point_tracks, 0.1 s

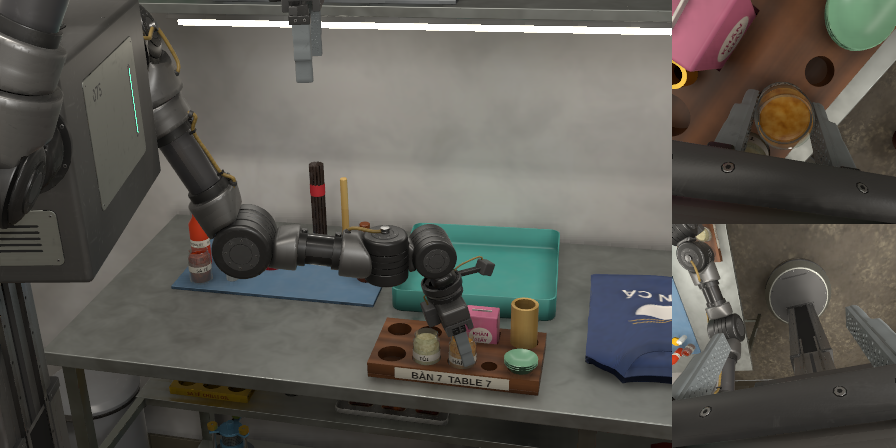R -34 -210 1274, 5 91 42, -8 43 -90, 110. L 222 221 1751, 30 84 44, 17 41 -90, 47. Base. Camera 1004, -5 -90 -42
0: (302.7, -37.4, 1.223)
1: (313.5, 44.6, 1.332)
2: (303.0, 72.9, 1.215)
10: (444.4, 293.5, 1.698)
11: (467.4, 359.3, 1.721)
12: (456.6, 339.3, 1.781)
base: (0.000, 0.000, 0.000)

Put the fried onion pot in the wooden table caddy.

0: (303.2, -37.5, 1.224)
1: (313.9, 44.6, 1.333)
2: (303.5, 72.8, 1.216)
10: (444.4, 294.5, 1.699)
11: (468.4, 362.0, 1.717)
12: (455.8, 338.7, 1.787)
